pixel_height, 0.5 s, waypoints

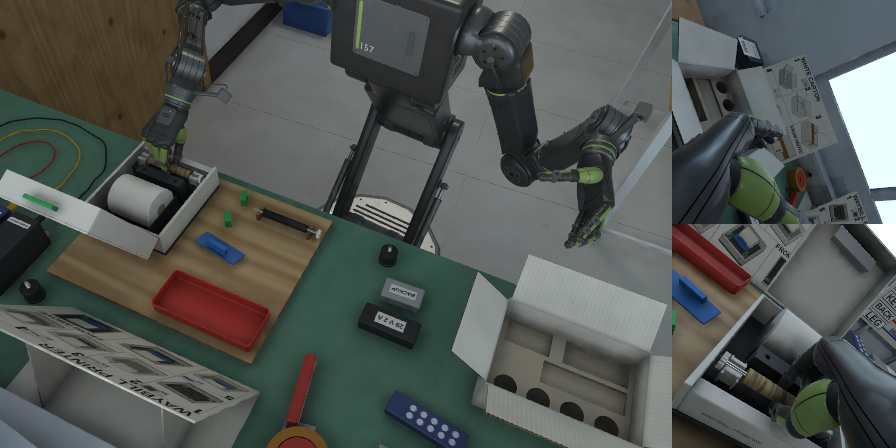R -322 926 864, -8 98 -18, -40 -20 -90, 4, tips 15 33 124, 16 61 125, 6 44 65, -9 40 58, -21 40 53. L 415 693 586, -89 -1 -46, -42 -35 84, 96, tips 15 12 123, 21 -106 124, 4 -106 125, -13 -107 122, -28 -104 102. Base. Camera 1004, 4 79 61, 100 -5 0

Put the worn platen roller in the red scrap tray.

R175157114500500500496t501512496i502489496m500501497r499501499l500501500 L561206311 B500500500
